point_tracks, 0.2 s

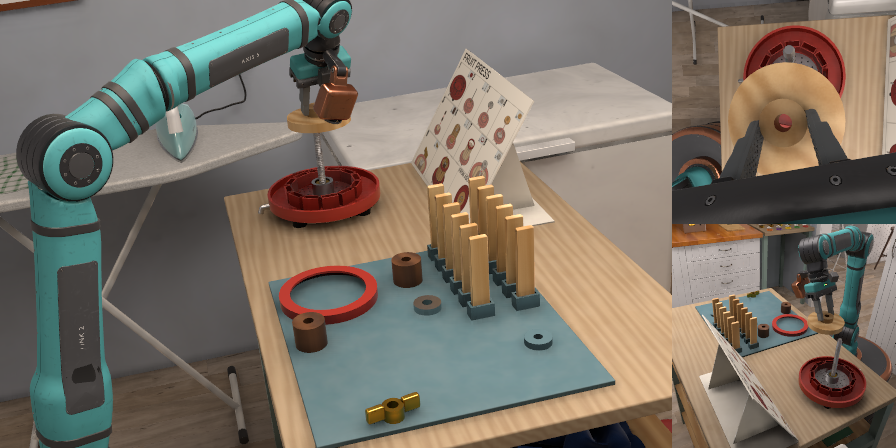R -36 -239 1787, -6 68 73, 91 -26 31, 46. Base. Camera 820, -11 -90 -43
0: (319.8, 55.7, 1.699)
1: (302.0, 107.9, 1.777)
2: (332.3, 100.7, 1.797)
base: (0.000, 0.000, 0.000)

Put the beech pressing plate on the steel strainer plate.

0: (315.1, 44.1, 1.760)
1: (300.1, 94.3, 1.839)
2: (325.1, 88.5, 1.857)
